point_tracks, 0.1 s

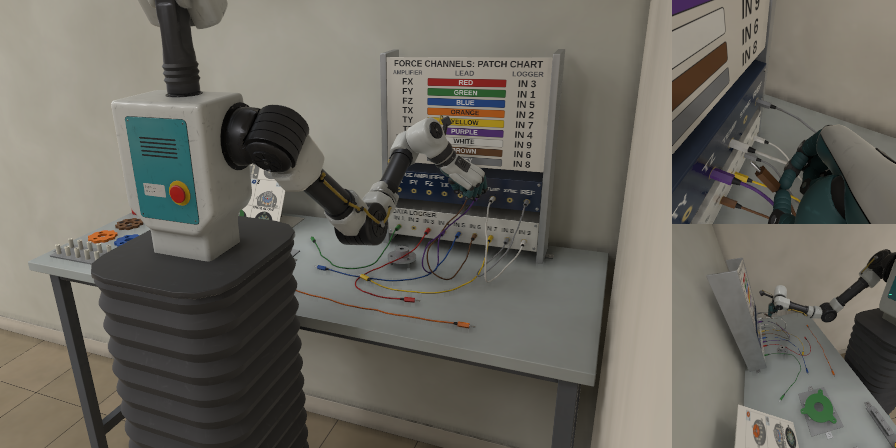R 351 -71 1597, 15 70 69, 89 20 -40, 0, tips 18 36 106, 19 52 108, 7 45 65, -10 42 58, -22 41 52. Base. Camera 736, -5 -93 -36
0: (468.3, 160.8, 1.514)
1: (464.6, 195.4, 1.601)
2: (472.0, 196.8, 1.593)
3: (0.018, 0.036, 0.106)
4: (0.019, 0.052, 0.108)
5: (0.007, 0.045, 0.065)
6: (-0.010, 0.042, 0.058)
7: (-0.022, 0.041, 0.052)
base: (0.000, 0.000, 0.000)

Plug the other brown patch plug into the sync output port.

0: (468.1, 160.7, 1.514)
1: (464.4, 195.3, 1.602)
2: (471.9, 196.7, 1.594)
3: (0.018, 0.039, 0.105)
4: (0.020, 0.049, 0.106)
5: (0.007, 0.045, 0.064)
6: (-0.011, 0.043, 0.058)
7: (-0.021, 0.041, 0.052)
base: (-0.001, -0.039, -0.001)
